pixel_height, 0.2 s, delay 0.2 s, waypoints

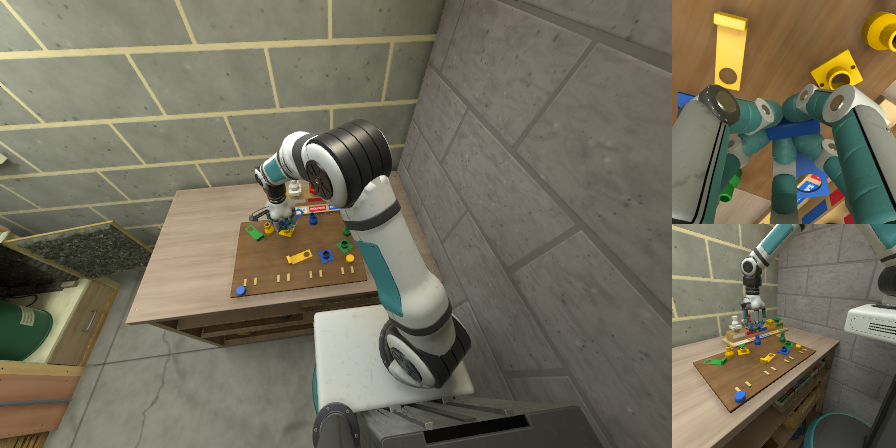R -194 704 503, -1 100 0, 25 0 97, 10, tips 0 -15 144, 15 -8 145, 6 13 143, -5 8 145, -16 -6 144. Base. Head -7 54. Camera 876, 0 81 58, 100 0 0

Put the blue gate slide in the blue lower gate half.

R308195217500467499490t500507496i488510492m496489494r508486490l512505492 B500501500 E498499
